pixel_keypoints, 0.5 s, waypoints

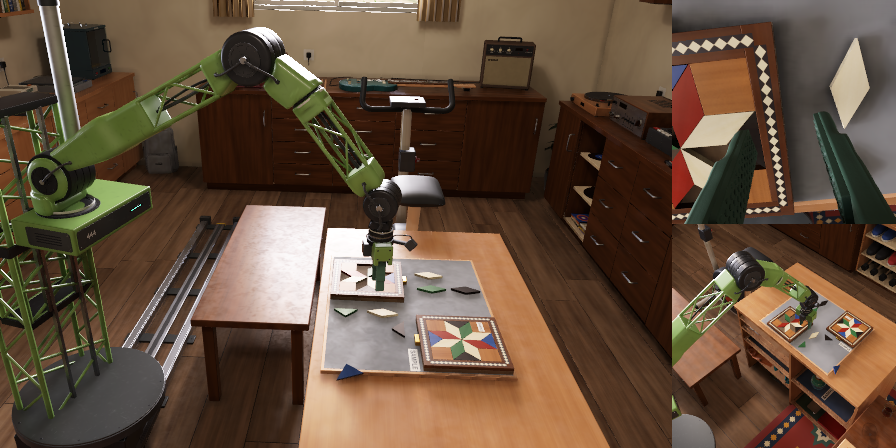R 111 161 1484, -2 91 42, 9 42 -90, 44. Base. Camera 831, 2 -91 -42

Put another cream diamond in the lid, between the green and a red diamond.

R544558469538610470544629470 B500500500
